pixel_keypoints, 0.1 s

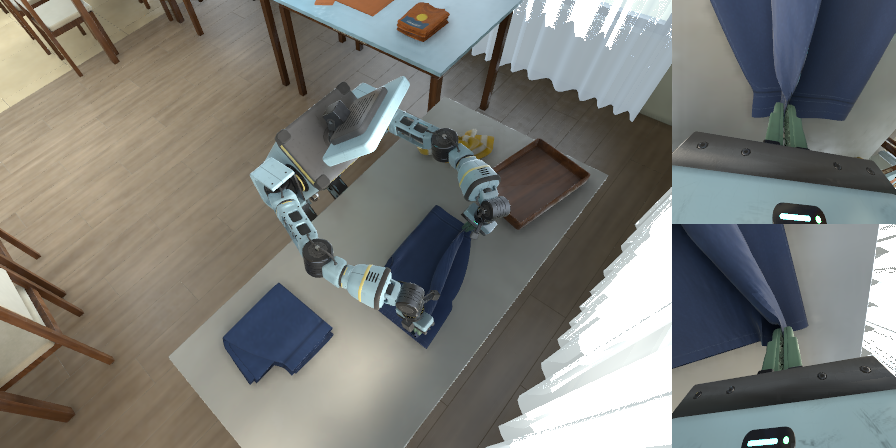R 269 346 1349, 26 62 74, 69 41 -60, 3. L 489 13 1544, -15 31 94, -71 -69 11, 4. Base. Camera 1404, -11 -53 -84

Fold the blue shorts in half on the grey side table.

R577636510580659507583663511 L645491504627504503630508504
